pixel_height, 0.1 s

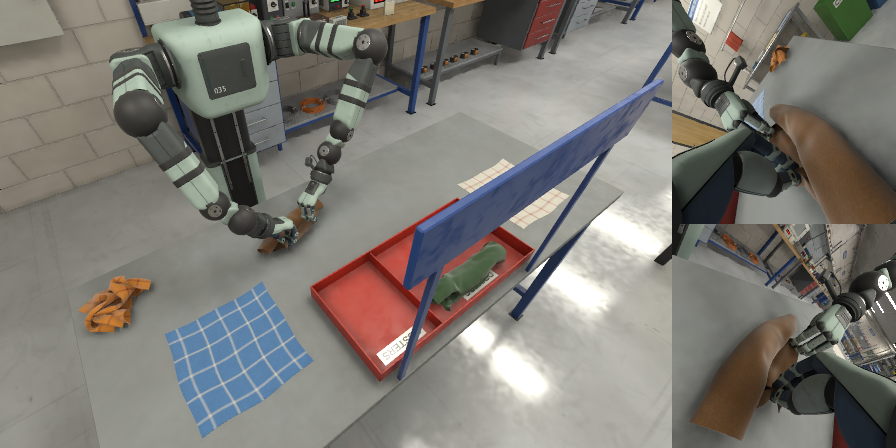R -156 737 644, 10 99 -1, 64 -6 76, 0, tips 12 40 104, 18 51 105, 4 50 105, -11 46 102. L -91 735 743, 2 99 -11, 61 7 79, 0, tips 12 -32 105, 18 -42 105, 4 -42 105, -11 -38 102. Base. Camera 770, -1 72 69, 100 1 0

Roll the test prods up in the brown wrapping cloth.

R282238040497500496501t504525486i499486495m500491496r500501500 L307213043497501496500t504469484i498518491m500507496r500499500 B500500500
